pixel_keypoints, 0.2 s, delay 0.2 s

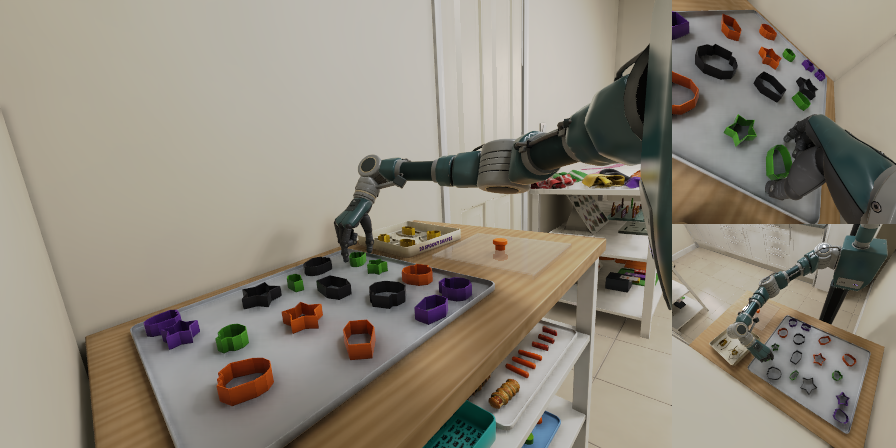R 56 73 825, 12 97 21, -77 22 -60, 44, tips 15 6 125, 15 87 126, 6 43 74, -10 40 66, -22 39 60. Base. Camera 1147, -12 -97 -21

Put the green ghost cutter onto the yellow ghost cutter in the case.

R515477502528540499512549505t500503500i500494500m500500500r500500500l500500500 B500500500
